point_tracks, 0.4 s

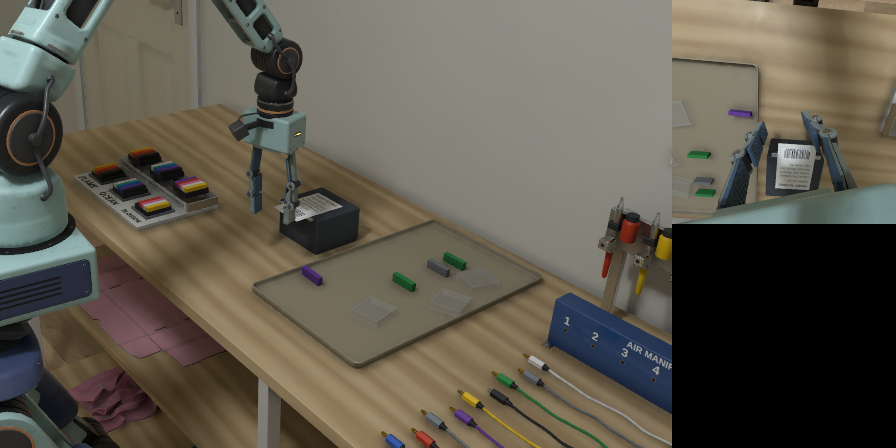R -116 -32 1504, -6 89 45, -86 -27 43, 60. Base. Camera 1533, 6 -89 -45
0: (273.3, 144.1, 1.450)
1: (290.1, 211.3, 1.487)
2: (253.7, 199.7, 1.521)
base: (0.000, 0.000, 0.000)

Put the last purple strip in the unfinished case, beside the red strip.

0: (310.3, 166.1, 1.419)
1: (322.8, 236.1, 1.448)
2: (292.8, 219.8, 1.498)
